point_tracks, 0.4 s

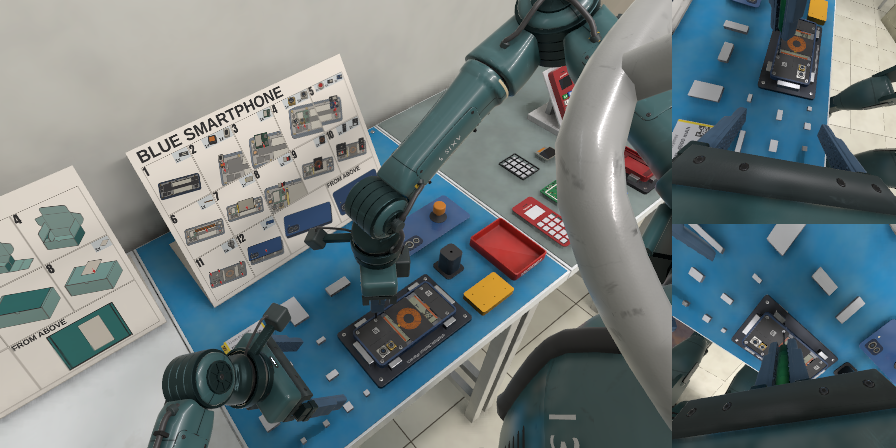R 63 117 744, 7 66 75, -2 -75 66, 12. L -31 214 695, 57 20 80, 59 58 -57, 100. Base. Camera 1525, -7 -66 -75
0: (375.6, 250.7, 0.654)
1: (376.6, 307.5, 0.733)
2: (375.1, 289.7, 0.754)
10: (254.8, 375.5, 0.600)
11: (337.8, 404.1, 0.661)
12: (291.1, 341.4, 0.729)
base: (0.000, 0.000, 0.000)

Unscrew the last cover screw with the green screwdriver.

0: (375.5, 251.5, 0.653)
1: (370.5, 302.7, 0.740)
2: (380.6, 295.8, 0.747)
10: (254.8, 375.6, 0.600)
11: (337.7, 404.2, 0.661)
12: (291.1, 341.5, 0.729)
